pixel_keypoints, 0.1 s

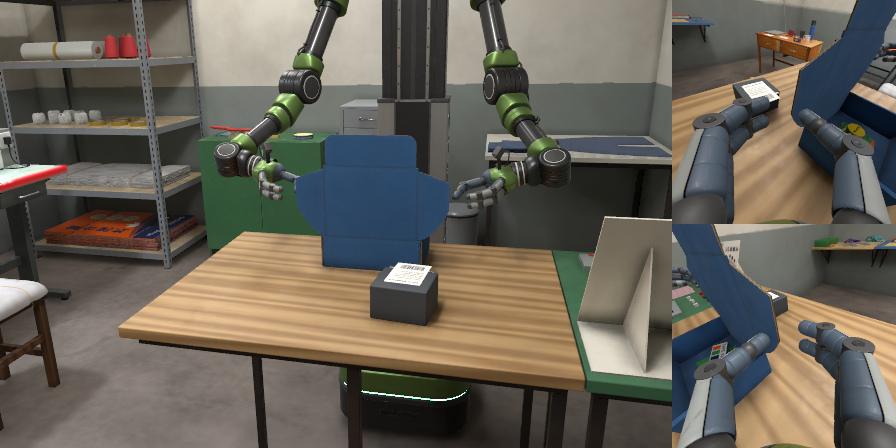R -123 -85 1464, 50 47 -72, -86 18 -48, 32, tips 0 -25 145, 12 24 147, -12 24 147. L 305 -62 1355, -83 41 -39, -51 -25 82, 32, tips 0 25 145, 12 -24 147, -12 -24 147. Base. Camera 1344, -2 -95 -30

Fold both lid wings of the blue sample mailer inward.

R432420499462447500441452498t500500500i500500500m500500500 L663431499618456502635464497t500500500i500500500m500500500 B500500500
